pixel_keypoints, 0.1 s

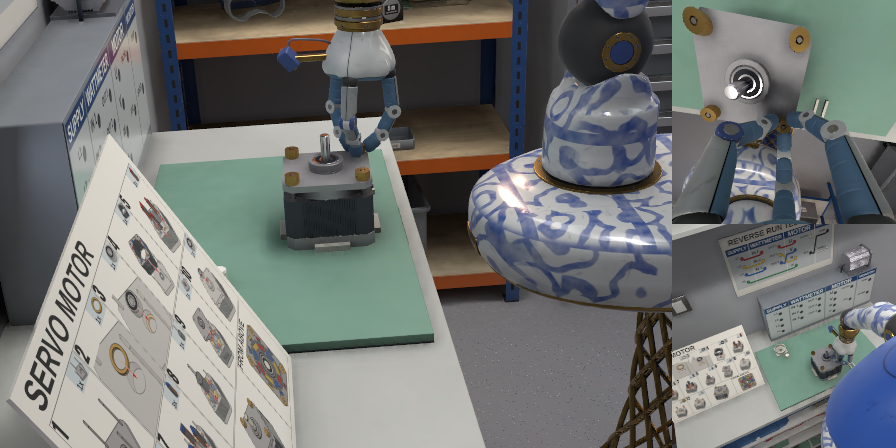R 31 -106 1308, 2 92 39, 32 -37 87, 11, tips 0 -15 147, 14 3 146, -10 6 145. Base. Camera 583, -5 -90 -43

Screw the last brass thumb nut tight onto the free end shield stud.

R522240500520380504525373496t501521489i473493484m514483488 B500500500
